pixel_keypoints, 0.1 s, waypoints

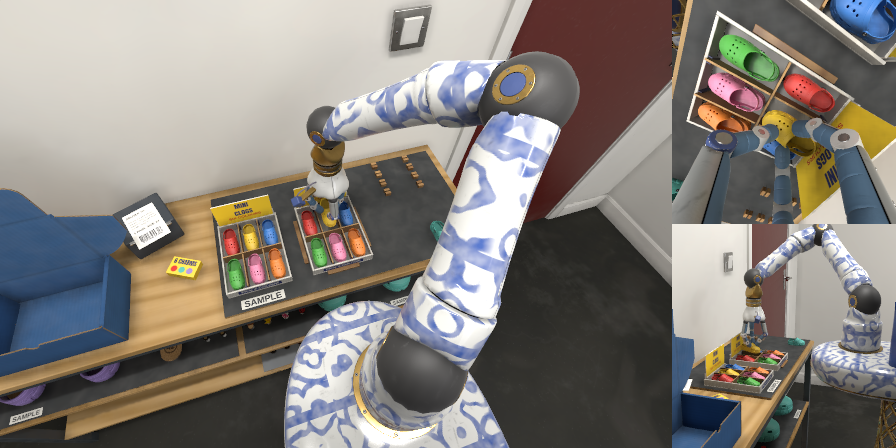R -18 -35 805, -1 56 83, -29 -80 53, 20, tips 0 -15 145, 18 8 146, -18 8 146. Base. Head -17 56. Camera 732, 0 -56 -83

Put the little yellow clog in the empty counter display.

R491441532493493534490481523t500500500i494499498m506499498 B501500500 E500499
